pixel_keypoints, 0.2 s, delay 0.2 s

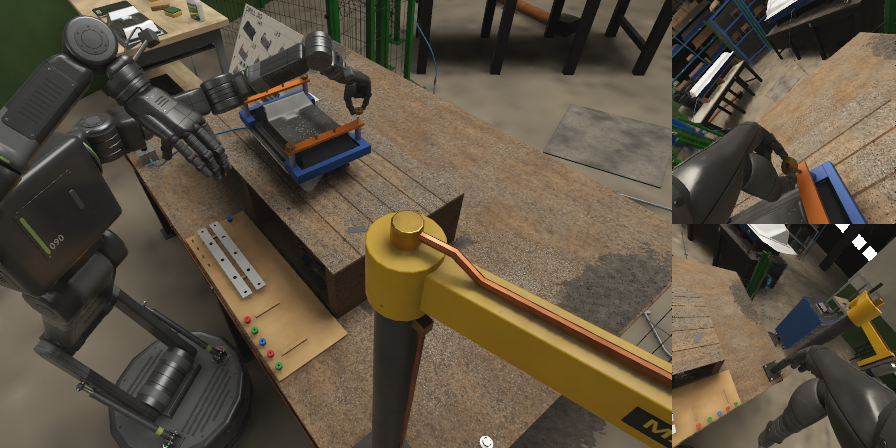R -246 -112 747, 5 69 72, 94 21 -26, 96, tips 15 -12 123, 21 106 124, 4 106 125, -13 107 122, -28 104 102. L 62 -333 1230, 6 69 72, -82 45 -36, 11, tips 15 -29 124, 15 -67 125, 6 -45 63, -10 -43 56, -22 -41 51. Base. Camera 1090, -5 -69 -73

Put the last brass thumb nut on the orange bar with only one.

R337311500 L520268501518329503524325499t500495499i500505499m500501503r500500501l500500502 B500500500
